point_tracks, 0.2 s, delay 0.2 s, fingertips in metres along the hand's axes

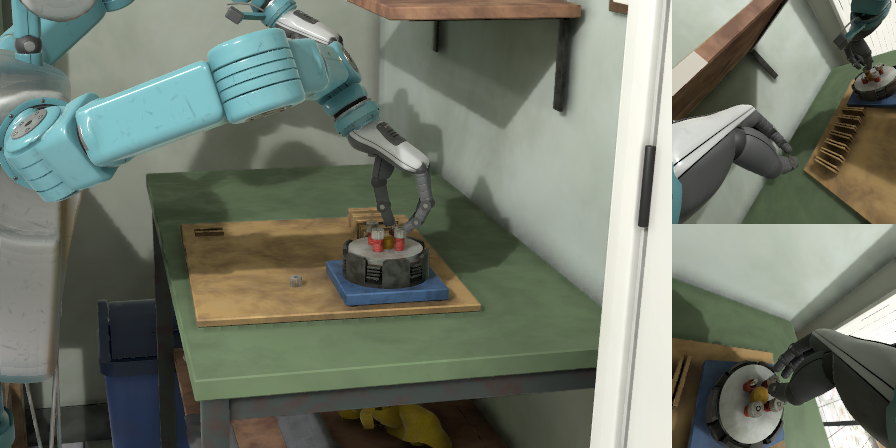R 89 -8 1551, -1 96 29, 89 14 -43, 17, tips 15 31 124, 24 62 125, 6 64 126. L -19 -218 1830, 16 96 24, -95 8 31, 1, tips 16 -35 124, 16 -59 125, 7 -43 74. Base. Camera 561, 1 -96 -29
0: (401.7, 132.6, 1.516)
1: (386.9, 215.7, 1.559)
2: (411.2, 219.4, 1.543)
3 thumb: (0.015, 0.031, 0.124)
4 index: (0.024, 0.062, 0.125)
5 middle: (0.006, 0.064, 0.126)
10: (311.5, 15.9, 1.801)
11: (317.3, 90.2, 1.833)
12: (329.4, 88.8, 1.827)
13 thumb: (0.016, -0.035, 0.124)
14 index: (0.016, -0.059, 0.125)
15 middle: (0.007, -0.043, 0.074)
base: (0.000, 0.000, 0.000)

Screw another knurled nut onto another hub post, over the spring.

0: (401.1, 132.9, 1.514)
1: (385.9, 218.9, 1.544)
2: (410.8, 216.9, 1.555)
3 thumb: (0.015, 0.031, 0.125)
4 index: (0.024, 0.062, 0.126)
5 middle: (0.006, 0.063, 0.126)
10: (311.5, 16.0, 1.801)
11: (317.2, 90.3, 1.833)
12: (329.5, 88.8, 1.826)
13 thumb: (0.016, -0.034, 0.124)
